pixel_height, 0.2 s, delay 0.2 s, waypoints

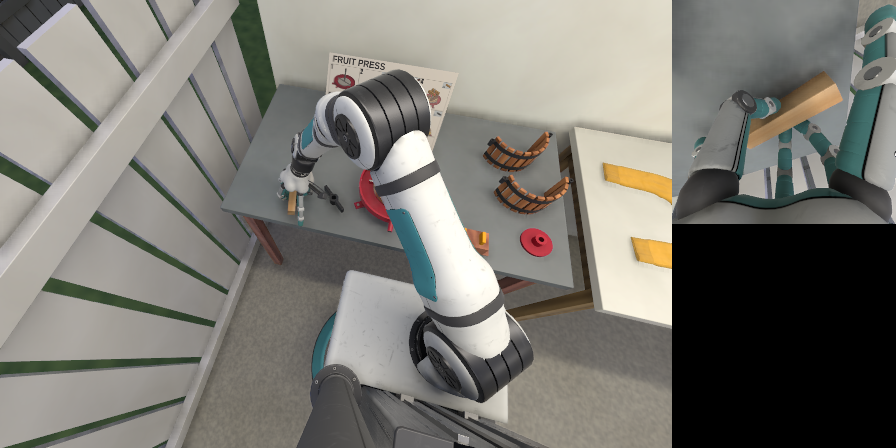R -148 818 493, -29 96 0, -96 -29 1, 22, tips 0 -20 146, 107 -35 134, 10 16 145, -9 16 145, -107 -35 134. Base. Camera 843, 0 91 42, 100 0 0

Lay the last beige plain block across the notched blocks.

R290191045500499500485t500514492i491503507m498490496r502491496l508503506 B500500500
